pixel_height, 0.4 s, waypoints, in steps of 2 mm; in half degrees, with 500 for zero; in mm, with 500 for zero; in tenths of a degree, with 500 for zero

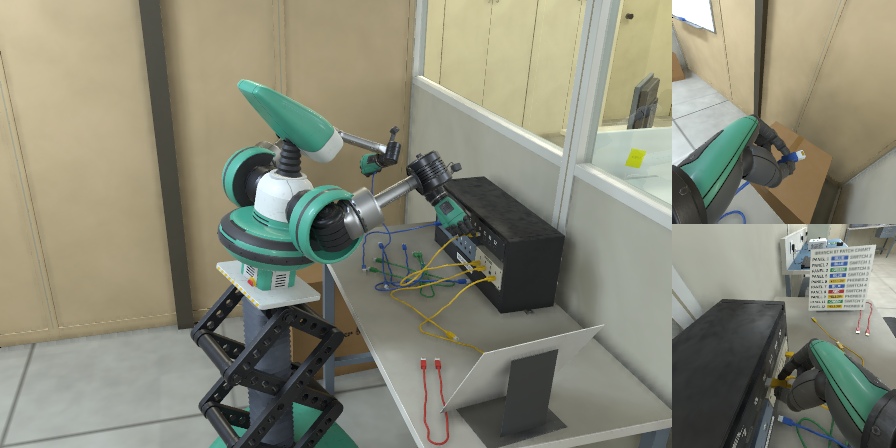R 423 822 1769, 62 77 15, 17 6 -98, 2, tips 13 34 124, 16 56 125, 7 45 63, -10 43 56, -22 42 51. L 149 784 2247, 25 69 68, 94 0 -34, 2, tips 16 -35 124, 16 -58 125, 7 -45 63, -10 -43 56, -22 -42 51. Base. Camera 1776, 0 41 91, 100 0 0

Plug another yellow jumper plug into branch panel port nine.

R474231477504505500498t508533485i506472485m500500500r500499500l501499500 L374169496500500500498t503477491i504521490m500500500r500501500l500500500 B500500500
